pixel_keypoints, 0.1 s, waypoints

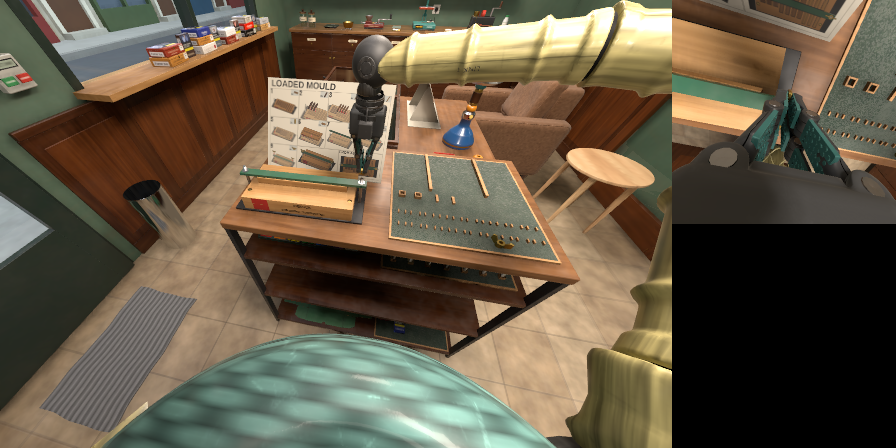R 76 -169 621, 0 66 75, 97 17 -15, 4. Camera 492, 0 -67 -74

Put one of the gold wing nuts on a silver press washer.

R531347489523413489528414491
